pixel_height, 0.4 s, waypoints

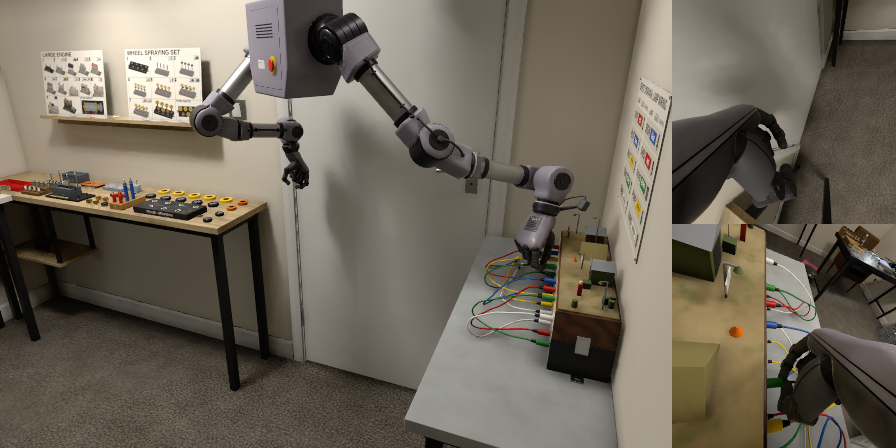R 514 551 1106, 27 96 8, -80 27 -54, 0, tips 13 40 108, 21 52 111, 5 45 63, -12 43 56, -28 40 51. L -182 509 1750, -44 87 -21, -77 -48 -41, 11, tips 15 -28 108, 22 -64 110, 5 -44 74, -11 -40 66, -27 -38 59. Base. Camera 646, -1 35 94, 100 3 0

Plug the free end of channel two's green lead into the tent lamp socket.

R547265100500500499500t504507496i499489493m500500500r500500501l500500500 L291186137500500500501t499500500i500500500m500500499r500499499l500500500 B500500500
